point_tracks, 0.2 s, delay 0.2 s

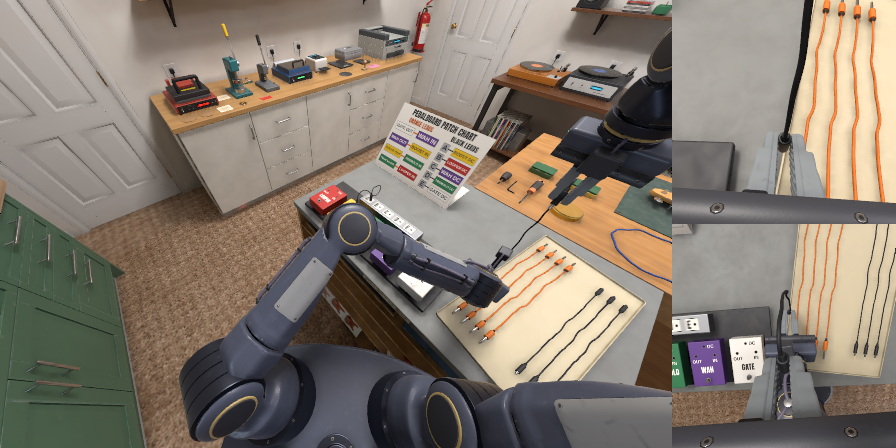R 409 -53 403, 12 56 82, 66 58 -49, 10. L 437 153 661, 59 9 80, 61 60 -51, 10. Base. Camera 688, 0 -64 -77
0: (625.0, 134.9, 0.304)
1: (552.9, 189.5, 0.410)
2: (572.0, 198.0, 0.396)
10: (480.4, 279.5, 0.564)
11: (487.9, 278.5, 0.653)
12: (478.3, 271.2, 0.669)
base: (0.000, 0.000, 0.000)

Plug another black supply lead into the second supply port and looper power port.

0: (575.0, 131.2, 0.332)
1: (523.2, 181.0, 0.439)
2: (534.3, 186.0, 0.429)
10: (462.6, 272.7, 0.518)
11: (471.2, 271.3, 0.610)
12: (464.5, 266.2, 0.621)
